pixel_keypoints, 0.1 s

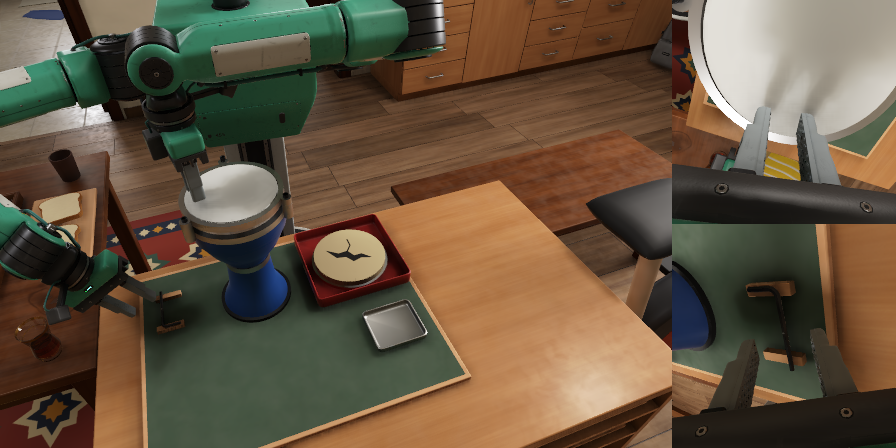R -372 149 868, 52 51 69, -80 58 16, 43. L -226 -57 733, 3 73 68, 50 57 -65, 22. Base. Camera 753, -4 -74 -68

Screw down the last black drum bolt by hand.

R247575500 L353319556377424553365408547 B500500500
